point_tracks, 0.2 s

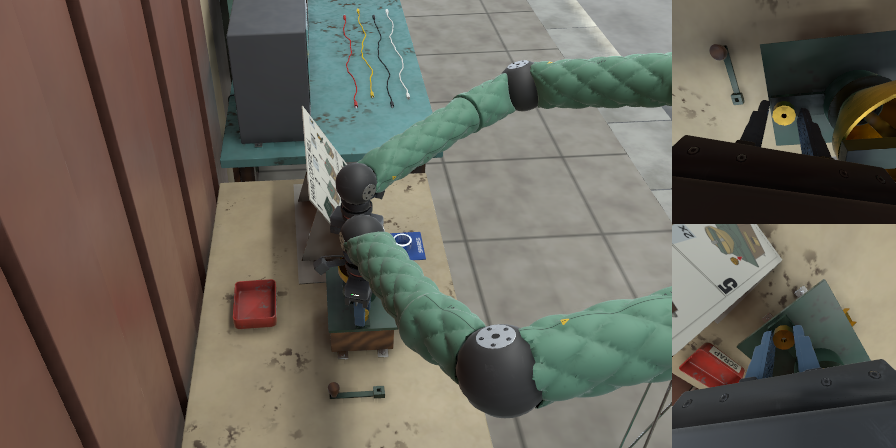R 49 75 1604, 3 77 64, 92 22 -31, 25. L 56 187 1468, 3 78 63, 27 -61 74, 36. Camera 1220, -3 -77 -64
0: (355.7, 215.0, 1.528)
1: (347.2, 253.2, 1.611)
2: (365.2, 257.8, 1.597)
10: (361.6, 269.9, 1.393)
11: (364.9, 302.4, 1.489)
12: (358.4, 321.1, 1.448)

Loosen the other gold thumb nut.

0: (355.6, 215.2, 1.528)
1: (348.5, 253.8, 1.610)
2: (363.6, 257.6, 1.599)
10: (361.5, 270.1, 1.393)
11: (365.4, 302.6, 1.489)
12: (357.8, 321.2, 1.448)
